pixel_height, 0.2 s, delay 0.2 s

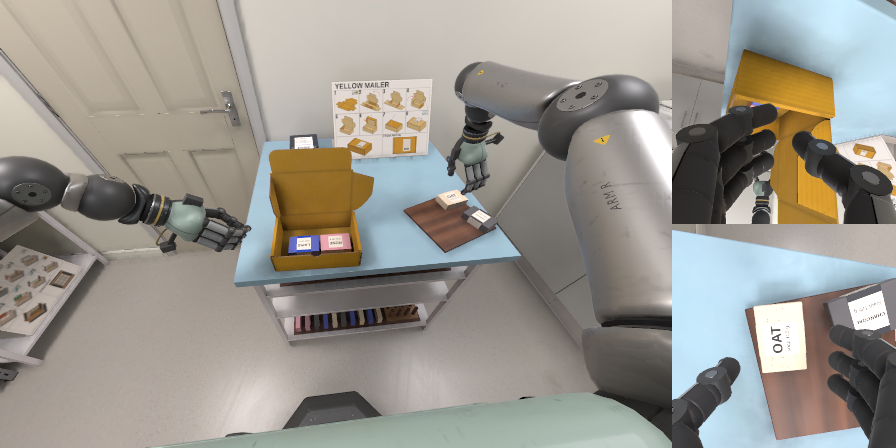R 400 438 600, 18 98 6, 33 -1 -94, 73, tips 0 -46 145, 23 44 147, 0 44 147, -23 44 147. L -235 413 362, 65 70 30, -43 0 91, 13, tips 0 16 145, 23 -15 147, 0 -14 147, -23 -15 147. Base. Head -6 47. Camera 549, 0 73 68, 100 0 0

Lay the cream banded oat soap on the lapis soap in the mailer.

R461177112501500499501i500500500m500500500r500500500 L237229136500500500501t500500500i500500500m500500500r500500500 B500500500
